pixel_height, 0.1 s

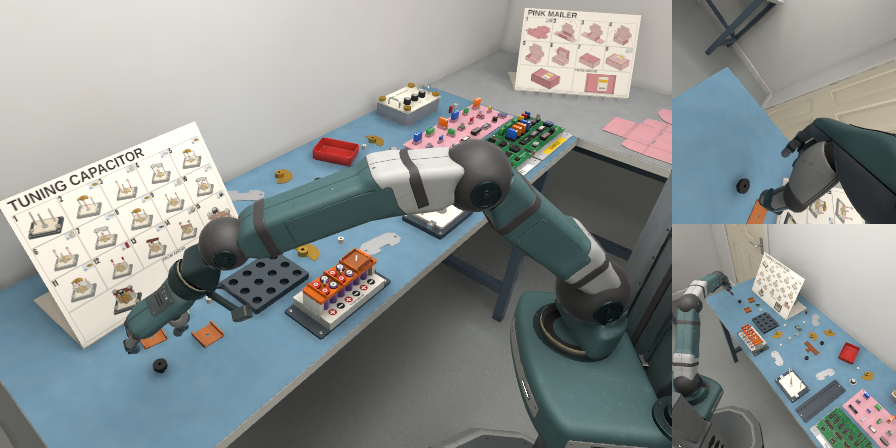R -270 674 568, -20 93 32, -84 0 -54, 35, tips 15 12 125, 15 82 126, 6 43 74. Base. Camera 797, 2 60 80, 100 -3 0

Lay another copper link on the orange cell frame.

R147317122511495508499t500500500i500500500m500500499 B500500500
